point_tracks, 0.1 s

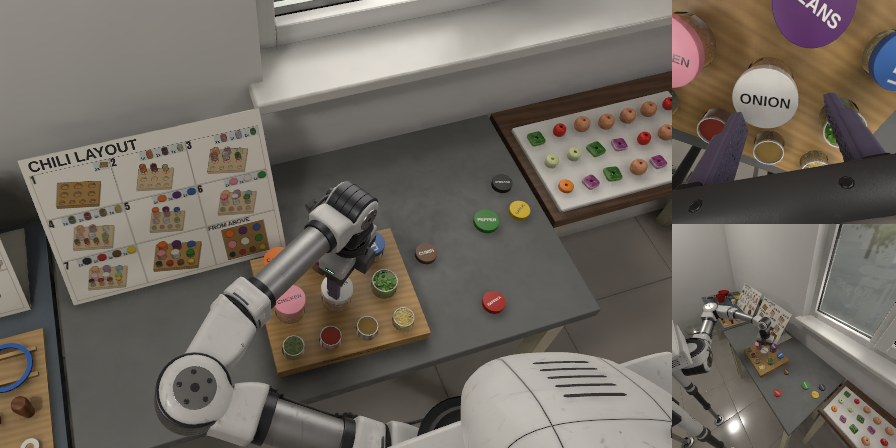R 18 96 1200, -3 54 84, 55 -69 47, 66. Base. Camera 1165, 3 -54 -84
0: (347.7, 241.4, 1.099)
1: (331.7, 293.7, 1.180)
2: (357.6, 258.8, 1.220)
base: (0.000, 0.000, 0.000)

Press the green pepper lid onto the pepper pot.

0: (373.9, 226.2, 1.111)
1: (356.5, 278.5, 1.192)
2: (380.7, 245.2, 1.232)
